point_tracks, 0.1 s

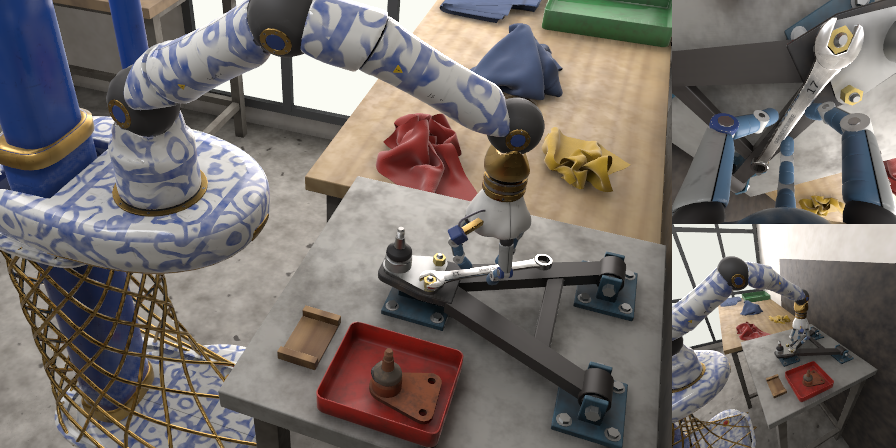R 233 70 1080, 0 79 62, -18 -61 77, 40, tips 0 -16 144, 27 20 147, -28 21 147. Base. Camera 801, 0 -78 -62
0: (499.2, 206.0, 1.006)
1: (494.6, 282.3, 1.056)
2: (481.0, 256.3, 1.103)
3: (0.000, -0.016, 0.144)
4: (0.027, 0.020, 0.147)
5: (-0.028, 0.021, 0.147)
base: (0.000, 0.000, 0.000)

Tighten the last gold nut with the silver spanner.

0: (499.8, 207.2, 1.003)
1: (493.9, 281.0, 1.058)
2: (483.0, 260.4, 1.095)
3: (0.000, -0.021, 0.145)
4: (0.025, 0.014, 0.146)
5: (-0.027, 0.014, 0.147)
